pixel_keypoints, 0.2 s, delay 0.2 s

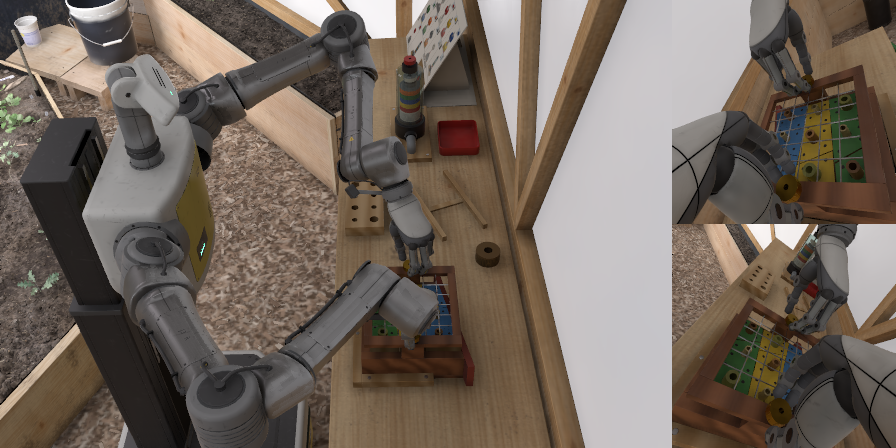R 147 213 1407, 8 73 68, 24 -67 70, 30, tips 15 28 134, 25 74 135, 7 74 135, -11 43 70. L 154 81 1546, 6 72 69, -51 -58 64, 30, tips 15 -27 134, 26 -74 135, 7 -74 135, -11 -44 71. Base. Camera 1268, -7 -72 -69

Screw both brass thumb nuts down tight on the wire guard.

R575601500581672503569651498t500500500i500500500m500500500r500500501 L571496499558554492585559506t500500500i500501500m500500500r500500500 B500500500
